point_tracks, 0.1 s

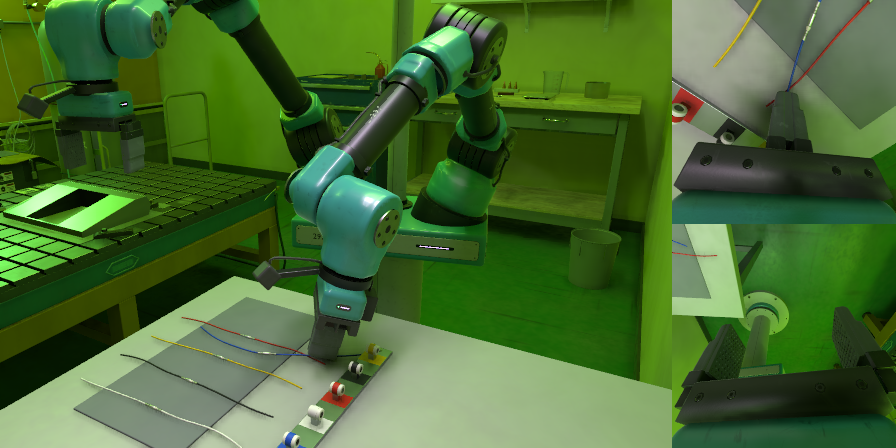R -354 -96 814, 0 94 33, -97 -9 25, 94. L -16 164 711, -26 92 30, -7 -33 94, 0. Camera 1257, 0 -94 -33
0: (90.8, 78.9, 0.774)
1: (135.4, 162.3, 0.800)
2: (71.3, 158.1, 0.828)
10: (346.4, 265.4, 0.675)
11: (322.4, 341.9, 0.721)
12: (323.1, 350.1, 0.702)

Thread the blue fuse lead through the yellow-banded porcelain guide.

0: (90.7, 79.0, 0.774)
1: (135.4, 162.4, 0.800)
2: (71.3, 158.2, 0.828)
10: (346.6, 266.4, 0.675)
11: (322.4, 342.8, 0.721)
12: (323.1, 351.2, 0.701)
